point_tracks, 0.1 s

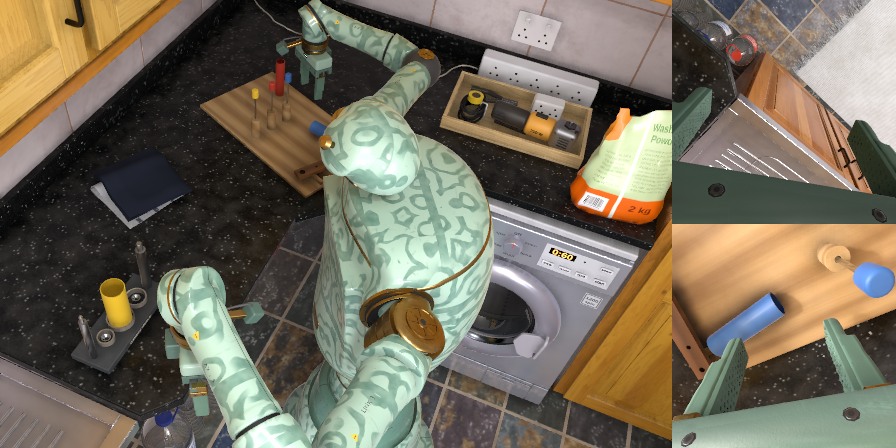R -65 -364 1788, -8 66 75, -51 -67 54, 62. L -211 235 1055, -9 66 75, 15 75 -65, 110. Base. Camera 1256, 9 -66 -75
0: (313.1, 47.5, 1.699)
1: (318.1, 94.9, 1.766)
2: (302.9, 77.6, 1.810)
10: (195.5, 331.3, 0.966)
11: (201.3, 411.2, 1.013)
12: (199.9, 337.0, 1.097)
base: (0.000, 0.000, 0.000)

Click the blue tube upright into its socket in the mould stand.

0: (313.6, 47.9, 1.698)
1: (318.4, 95.4, 1.766)
2: (303.7, 77.8, 1.810)
10: (195.4, 331.3, 0.966)
11: (201.1, 411.2, 1.013)
12: (199.8, 337.1, 1.097)
base: (0.000, 0.000, 0.001)
